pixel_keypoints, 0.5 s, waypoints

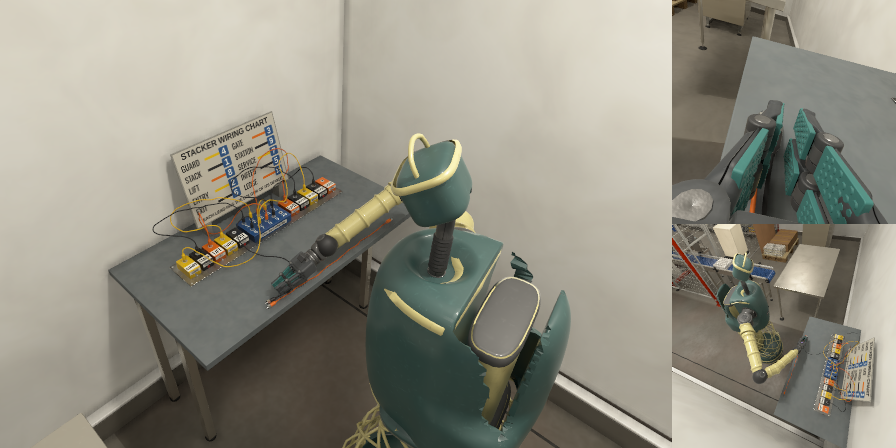R -206 228 1791, -74 64 -20, -61 -51 61, 14. Base. Camera 2212, 1 -78 -63

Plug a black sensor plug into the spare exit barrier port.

R468565509447601509442593509 B500500500
